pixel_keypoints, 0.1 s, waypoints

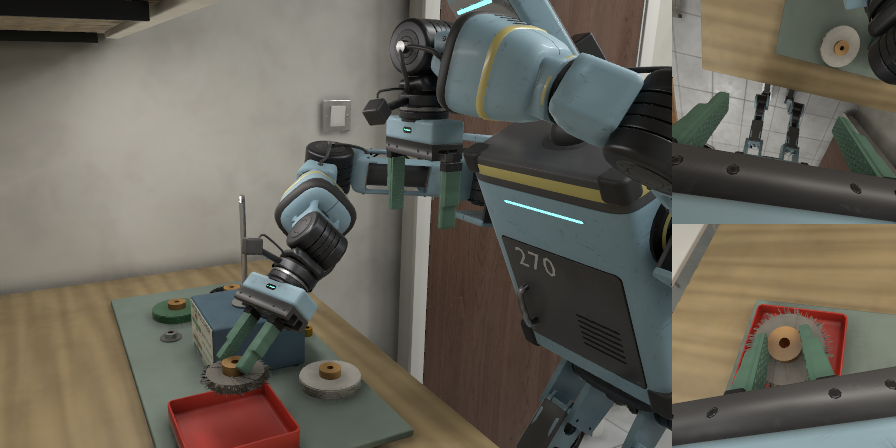R -137 185 818, -52 76 -39, -74 -18 65, 32. L 113 -20 801, -1 97 25, -44 -23 87, 110. Base. Camera 507, 1 -97 -25

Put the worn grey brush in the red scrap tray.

R449631501412745505392729498 L586343500 B500500500
